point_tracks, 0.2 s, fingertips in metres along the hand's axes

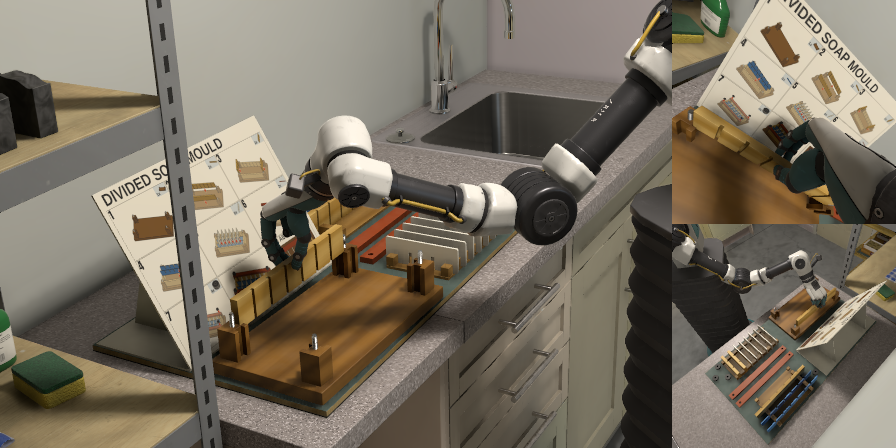R -72 56 1648, 6 91 40, -84 -17 51, 8, tips 14 35 124, 23 58 125, 6 59 125, -10 42 56, -22 42 51. Base. Camera 815, -6 -92 -39
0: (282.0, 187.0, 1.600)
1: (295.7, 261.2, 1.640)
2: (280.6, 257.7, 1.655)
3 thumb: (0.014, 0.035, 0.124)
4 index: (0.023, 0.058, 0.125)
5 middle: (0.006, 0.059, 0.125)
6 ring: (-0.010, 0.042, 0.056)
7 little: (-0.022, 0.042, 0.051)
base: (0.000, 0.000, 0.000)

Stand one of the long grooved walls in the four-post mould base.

0: (282.4, 188.3, 1.600)
1: (293.8, 261.9, 1.643)
2: (283.2, 259.4, 1.653)
3 thumb: (0.017, 0.051, 0.119)
4 index: (0.022, 0.051, 0.123)
5 middle: (0.006, 0.052, 0.122)
6 ring: (-0.010, 0.043, 0.056)
